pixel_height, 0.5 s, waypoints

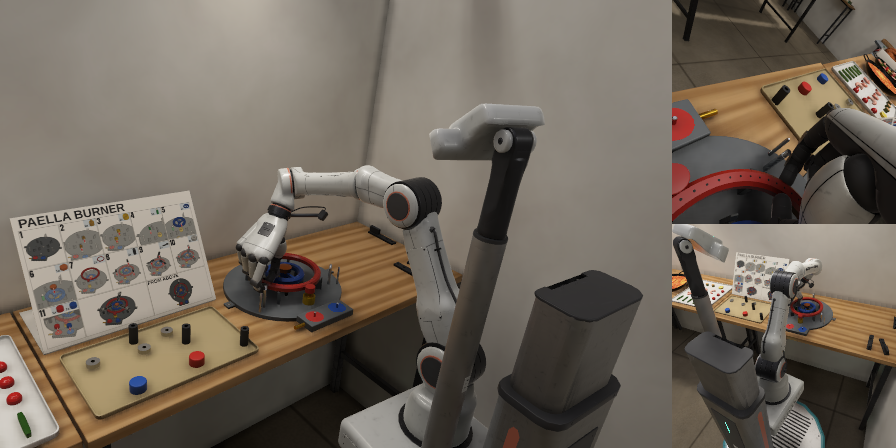R -110 713 1206, -1 100 5, -43 4 -90, 2, tips 24 49 155, 27 81 157, 9 64 89, -14 61 79, -31 59 72. Base. Camera 760, 5 39 92, 99 -12 0

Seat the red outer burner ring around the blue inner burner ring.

R264287044513500494498t500514492i501488494m500501499r500502498l500500500
